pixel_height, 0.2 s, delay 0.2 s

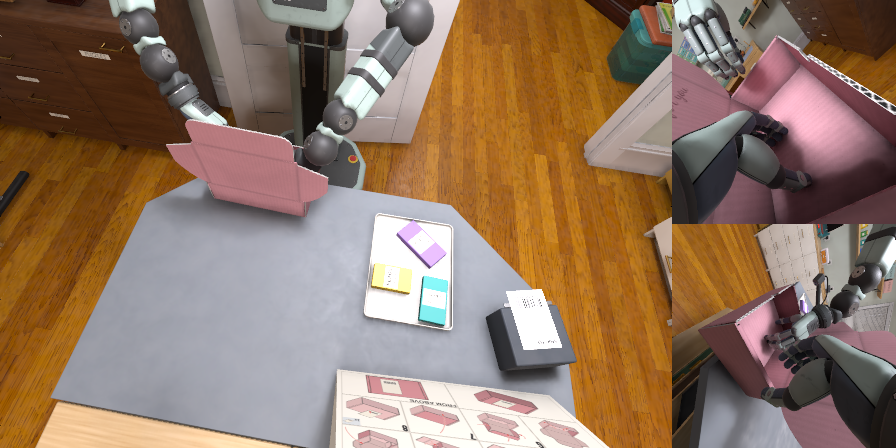R -248 667 543, -8 91 -41, 97 -2 -24, 42, tips 12 15 104, 18 70 105, 4 68 105, -10 69 102. L -99 751 498, 0 100 0, 100 0 -4, 59, tips 11 -3 105, 18 -75 105, 4 -75 104, -11 -76 102. Base. Camera 765, 4 88 47, 100 -5 0

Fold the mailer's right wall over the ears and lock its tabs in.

R195134120529542457509t501493500i499501500m500503500r500502500 L282190000501499499500t501499499i499500500m500500501r500500500 B500500500
